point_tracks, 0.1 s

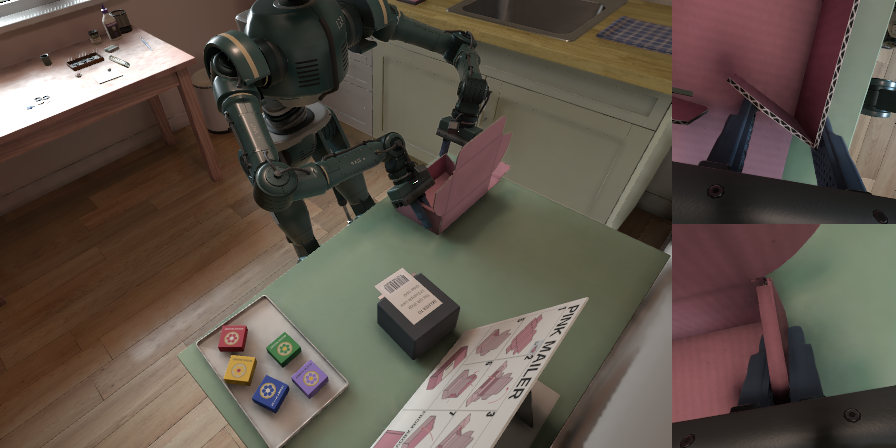R 230 -6 1050, 50 85 18, -72 52 -46, 9. L 316 -164 1186, -13 82 56, -70 -48 53, 42. Base. Camera 783, -7 -70 -71
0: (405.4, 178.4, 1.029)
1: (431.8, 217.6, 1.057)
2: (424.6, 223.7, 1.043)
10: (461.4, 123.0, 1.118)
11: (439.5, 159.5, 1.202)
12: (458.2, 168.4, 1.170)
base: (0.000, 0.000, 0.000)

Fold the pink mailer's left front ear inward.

0: (405.2, 179.0, 1.031)
1: (430.9, 219.0, 1.055)
2: (425.9, 223.2, 1.046)
10: (454.1, 124.5, 1.110)
11: (437.7, 163.7, 1.185)
12: (445.6, 167.6, 1.171)
